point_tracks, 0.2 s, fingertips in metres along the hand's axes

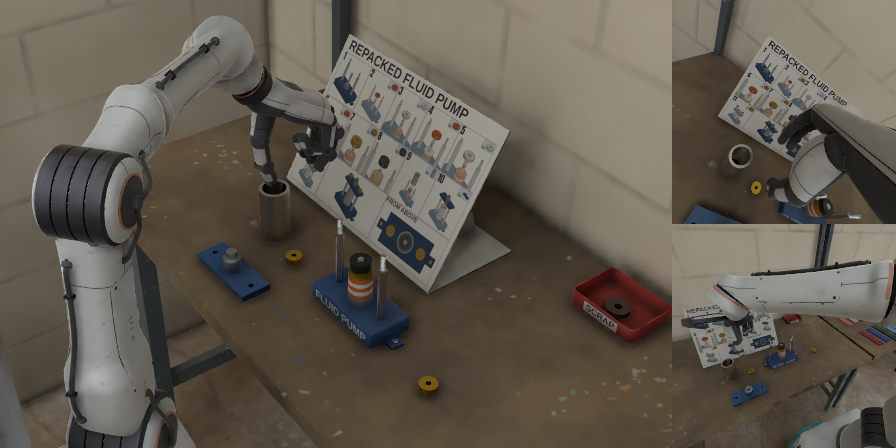R -70 -97 1660, 0 80 60, 82 -35 45, 66, tips 21 22 176, 34 110 178, 9 110 178, -14 57 94, -30 55 84. Base. Camera 1104, 0 -80 -60
0: (290.3, 101.2, 1.588)
1: (270.2, 172.9, 1.641)
2: (314.3, 156.2, 1.680)
3 thumb: (0.021, 0.022, 0.176)
4 index: (0.034, 0.110, 0.178)
5 middle: (0.009, 0.110, 0.178)
6 ring: (-0.014, 0.057, 0.094)
7 little: (-0.030, 0.055, 0.084)
base: (0.000, 0.000, 0.000)

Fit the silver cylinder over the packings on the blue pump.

0: (276.6, 96.8, 1.622)
1: (257.0, 166.9, 1.676)
2: (300.4, 150.6, 1.715)
7 little: (-0.030, 0.056, 0.084)
